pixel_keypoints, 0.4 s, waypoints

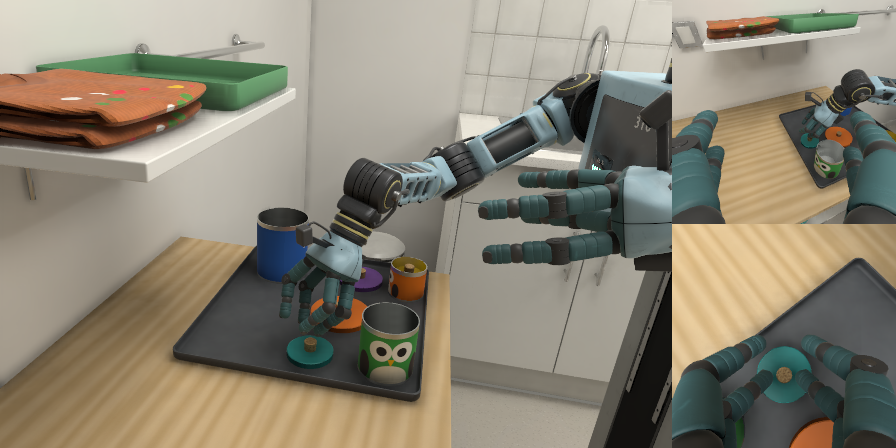R -46 140 761, -46 89 0, -64 -33 69, 30, tips 19 -23 131, 19 23 131, -19 19 131, -19 -18 131. L 164 -10 468, -84 1 55, 53 -25 81, 112, tips 19 66 131, 19 -66 131, -19 -66 131, -19 66 131. Base. Camera 499, 6 -92 -39

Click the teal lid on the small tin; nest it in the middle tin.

R504557515477675517459653513t500500500i500500500m500504500r500495500 L836478500 B500500500
